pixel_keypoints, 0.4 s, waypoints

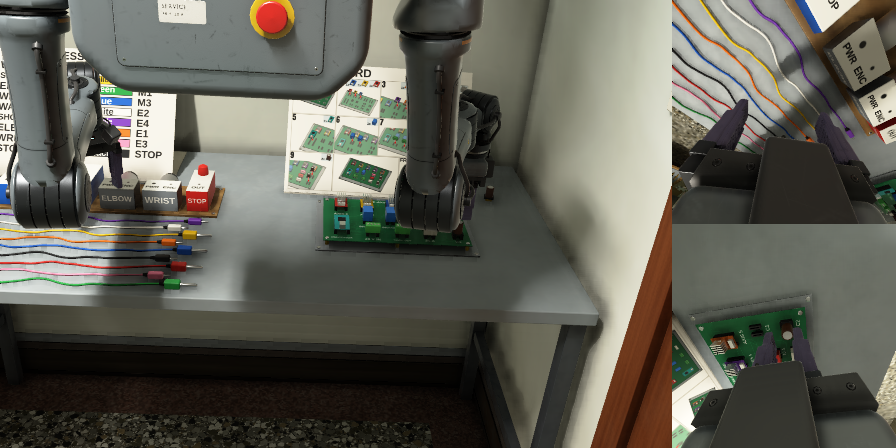R 254 -28 1398, -4 88 47, 3 47 -88, 25. L -473 -72 1344, -5 88 47, 76 -27 59, 94. Base. Camera 696, 5 -88 -47

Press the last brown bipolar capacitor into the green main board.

R642373553630442554647456557 L249356500 B500500500
